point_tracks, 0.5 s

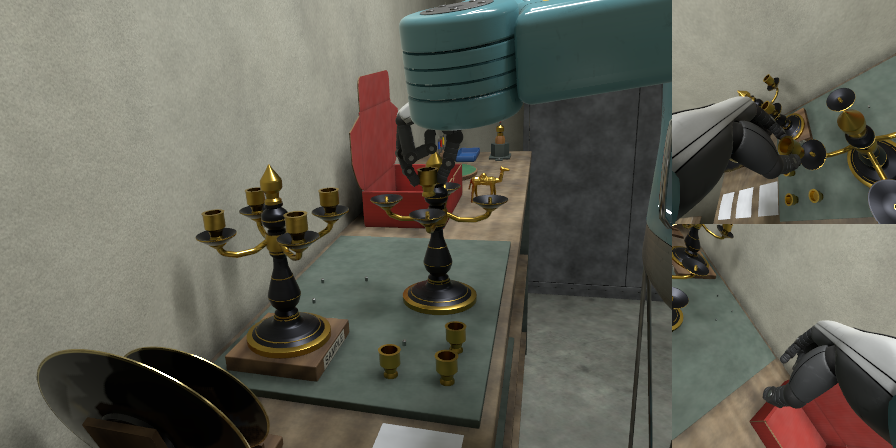R 207 -209 1097, 8 95 30, -100 8 3, 28, tips 15 17 124, 15 76 125, 6 44 74. L 123 -65 758, 8 95 29, 100 -7 -3, 10, tips 15 -29 124, 16 -64 125, 6 -45 63. Camera 408, -8 -95 -30
0: (440.1, 50.4, 1.062)
1: (454.3, 113.9, 1.096)
2: (429.5, 116.0, 1.098)
3: (0.015, 0.017, 0.124)
4: (0.015, 0.076, 0.125)
5: (0.006, 0.044, 0.074)
10: (424.2, 82.4, 0.723)
11: (438.3, 173.5, 0.758)
12: (415.7, 175.1, 0.759)
13: (0.015, -0.029, 0.124)
14: (0.016, -0.064, 0.125)
15: (0.006, -0.045, 0.063)

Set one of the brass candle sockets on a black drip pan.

0: (440.2, 50.8, 1.062)
1: (454.5, 114.2, 1.097)
2: (429.7, 116.3, 1.098)
4: (0.015, 0.077, 0.125)
5: (0.006, 0.044, 0.073)
10: (425.5, 81.4, 0.729)
11: (435.9, 172.0, 0.764)
12: (421.0, 173.2, 0.765)
13: (0.017, -0.046, 0.119)
14: (0.018, -0.048, 0.120)
